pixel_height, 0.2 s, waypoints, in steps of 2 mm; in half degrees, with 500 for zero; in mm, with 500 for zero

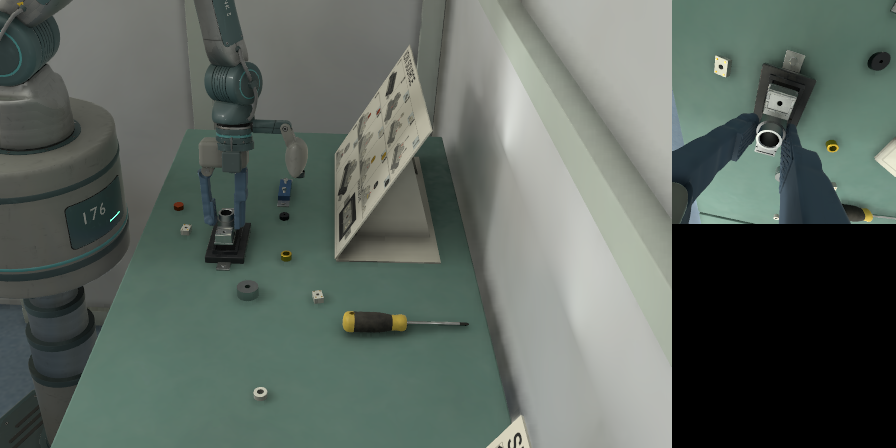R -163 724 1154, 0 97 -26, 100 0 -1, 32. Camera 1601, 1 53 85, 100 -3 0

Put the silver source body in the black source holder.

R235224434502501507487
